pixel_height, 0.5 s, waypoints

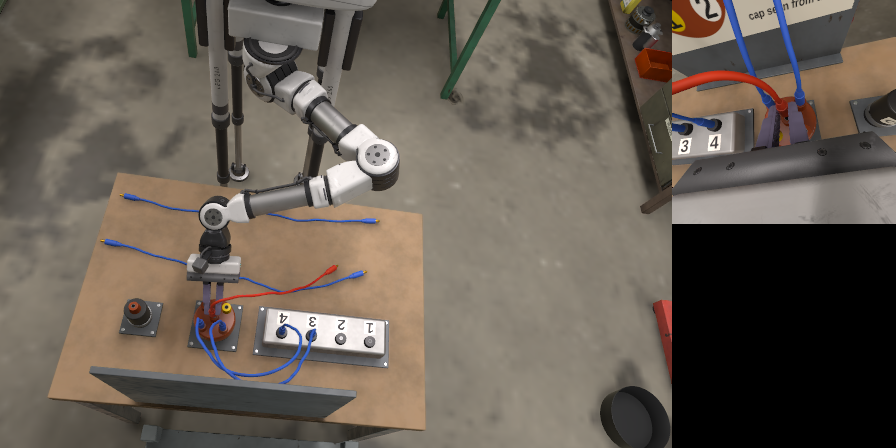R -100 1122 327, 0 67 -74, -100 1 1, 13. Base. Camera 1256, 14 88 44, 99 -16 0

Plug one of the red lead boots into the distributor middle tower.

R213308122500500500487
